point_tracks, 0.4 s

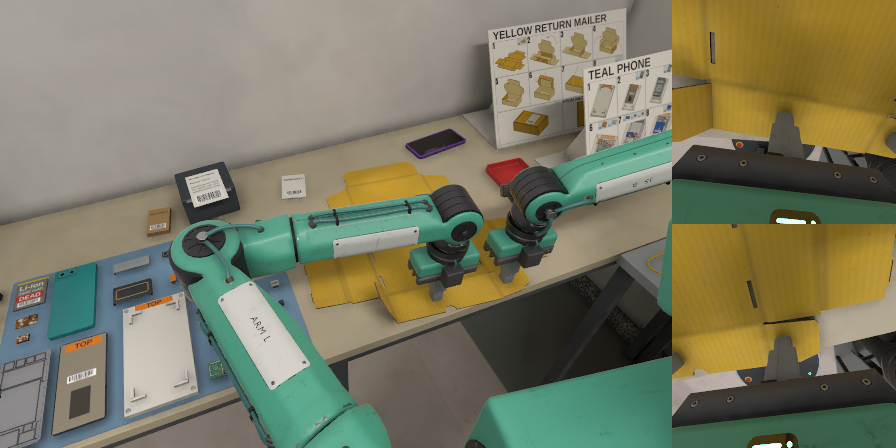R 333 101 832, 4 71 70, 97 -21 16, 0. L 190 132 811, 3 71 70, 97 -21 16, 0. Base. Camera 687, -3 -71 -70
0: (522.6, 231.8, 0.748)
1: (501.1, 275.8, 0.830)
2: (510.4, 273.5, 0.834)
10: (444.4, 250.4, 0.727)
11: (439.9, 291.1, 0.813)
12: (430.1, 293.6, 0.809)
base: (0.000, 0.000, 0.000)

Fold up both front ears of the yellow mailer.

0: (524.2, 230.0, 0.745)
1: (502.5, 274.3, 0.828)
2: (511.8, 272.0, 0.831)
10: (441.2, 250.8, 0.724)
11: (437.1, 291.6, 0.810)
12: (427.3, 294.1, 0.807)
